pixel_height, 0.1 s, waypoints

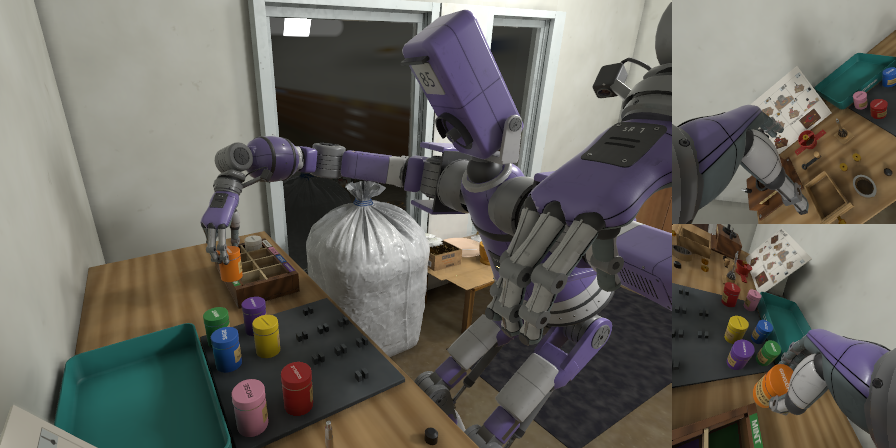R -257 369 797, 0 100 -1, -23 -1 -97, 43, tips 14 16 124, 23 74 126, 6 74 125, -10 42 56. L 176 169 271, 0 100 0, 93 0 37, 96, tips 15 12 123, 21 -106 124, 4 -106 125, -13 -107 122. Base. Camera 528, -1 36 93, 100 3 0

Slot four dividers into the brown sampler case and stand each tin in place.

R227242160500502499486t501518497i499490498m500491497r500500500 L560292359 B500500500
